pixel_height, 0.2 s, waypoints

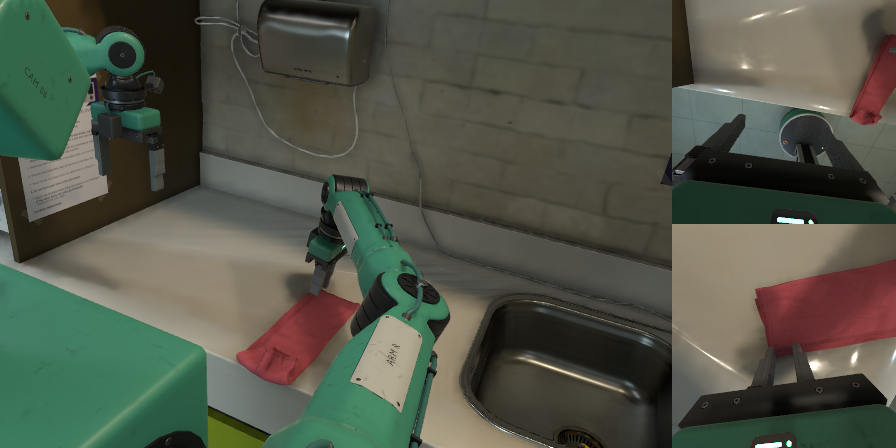R 15 569 934, -16 98 7, -45 -1 -89, 25. L -330 344 883, 0 100 0, 90 0 -44, 110. Camera 606, 4 42 91, 100 -8 0

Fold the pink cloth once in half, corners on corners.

R319290022 L129174262500500500500
